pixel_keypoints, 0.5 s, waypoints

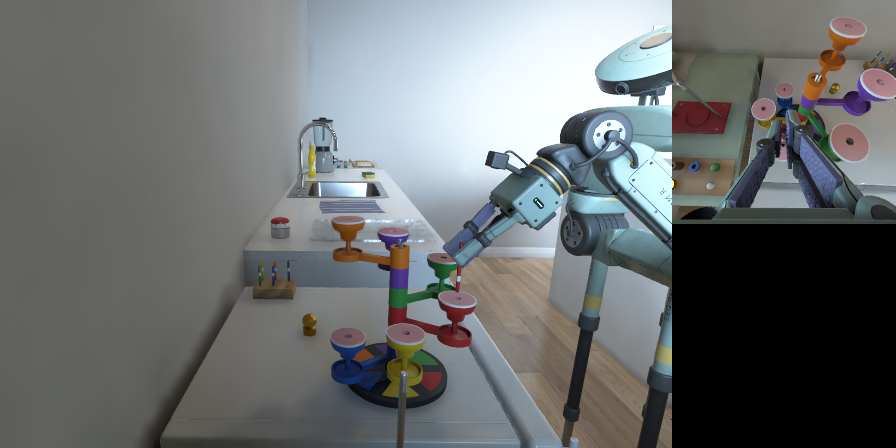R 191 43 629, -71 68 17, -1 -25 97, 4. Base. Camera 1292, 0 -97 -25

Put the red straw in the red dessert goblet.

R686483506627566511623559504 B500500500
